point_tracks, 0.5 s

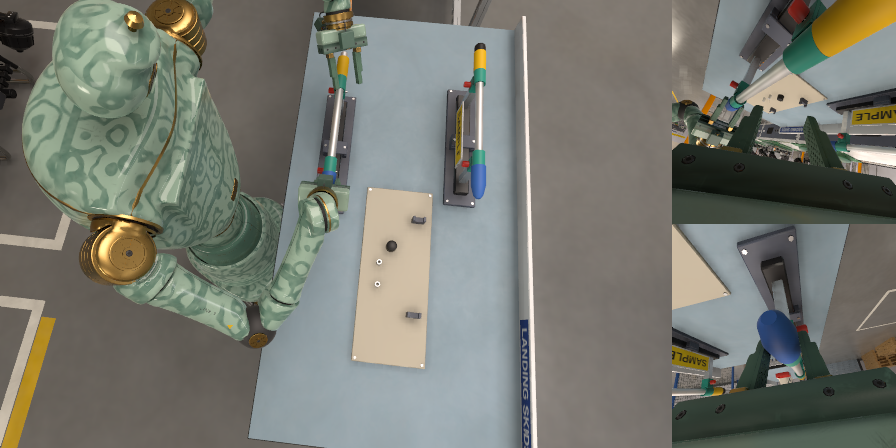R -19 -101 967, 7 -40 91, -99 -11 3, 35. L 29 -354 977, 16 86 49, 93 -30 22, 50. Base. Camera 1933, 0 -28 -96
0: (322.0, 198.7, 0.857)
1: (338.1, 182.9, 0.966)
2: (316.1, 180.5, 0.968)
10: (339.0, 27.1, 0.918)
11: (359.4, 77.2, 0.984)
12: (333.4, 83.4, 0.969)
base: (0.000, 0.000, 0.000)

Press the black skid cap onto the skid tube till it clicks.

0: (322.0, 198.0, 0.859)
1: (331.2, 181.0, 0.967)
2: (323.1, 180.1, 0.968)
10: (354.1, 66.3, 0.905)
11: (364.9, 115.5, 0.984)
12: (351.5, 122.3, 0.932)
